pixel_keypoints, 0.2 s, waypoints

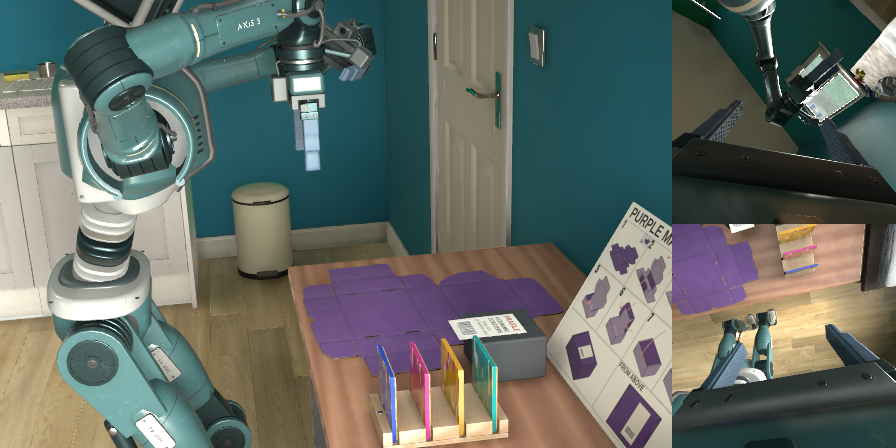R -42 -105 1363, 5 95 32, 15 31 -94, 110. L -33 -272 1507, -35 25 -91, 81 56 -16, 110. Base. Camera 1520, -5 -95 -32

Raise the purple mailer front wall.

R465267500 L525253516543290517506182503 B500500500
